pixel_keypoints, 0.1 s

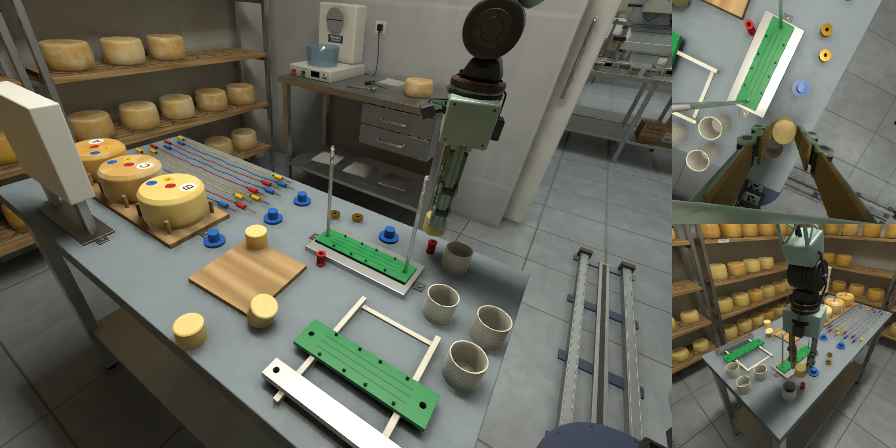R 220 -30 719, -7 81 58, 29 -54 79, 47. Base. Camera 496, 6 -82 -56

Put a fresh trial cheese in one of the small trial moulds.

R639408467623500471622477466 B500500500
